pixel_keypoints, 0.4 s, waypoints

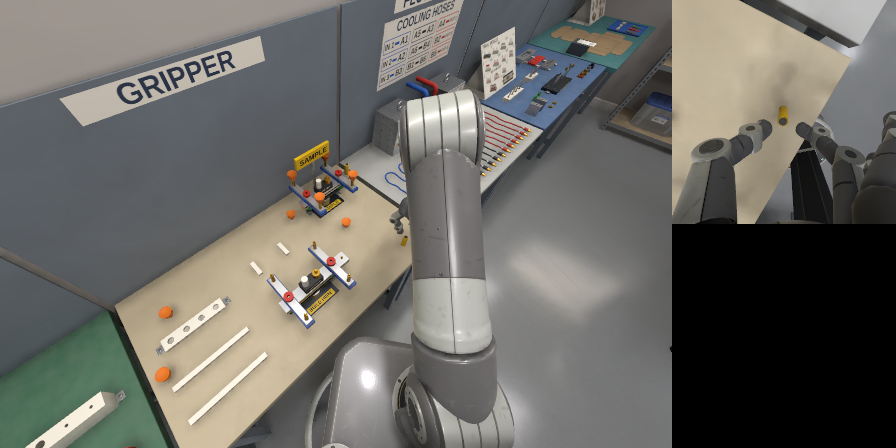R 261 31 963, 0 59 80, 89 36 -26, 31, tips 0 -28 175, 30 124 157, 0 26 178, -30 125 157. Base. Camera 1725, 0 -59 -80

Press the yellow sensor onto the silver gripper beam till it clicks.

R576490534561514531577524529t500500500i500500500m500500500r500500500 B500500500
